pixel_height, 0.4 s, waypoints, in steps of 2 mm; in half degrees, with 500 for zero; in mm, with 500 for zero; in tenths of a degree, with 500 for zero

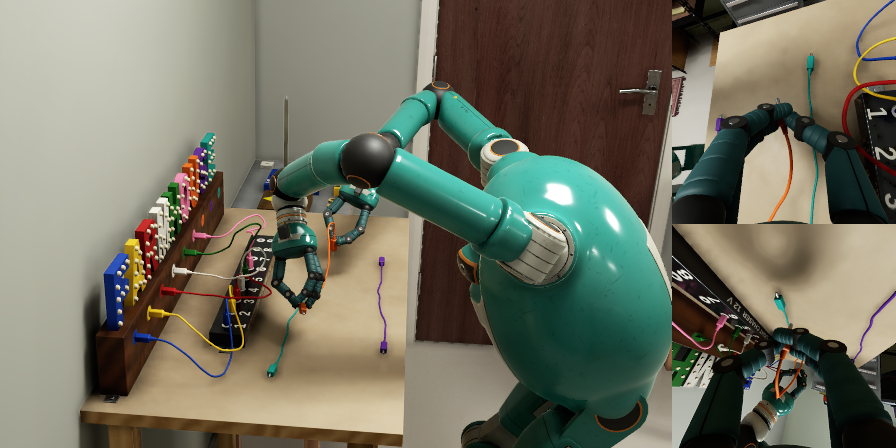R 23 802 1833, -45 71 -54, 89 31 -32, 0, tips 0 -7 144, 12 -3 141, -12 13 147. L -46 804 1541, 13 75 -65, -95 29 14, 0, tips 0 8 144, 12 1 143, -12 -13 148. Base. Camera 1744, 1 39 92, 100 -3 0

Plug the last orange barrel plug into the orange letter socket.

R344228478499497499500t500523488i500489493m500467480 L306264494514524500500t500488494i500502499m500517493 B500500500
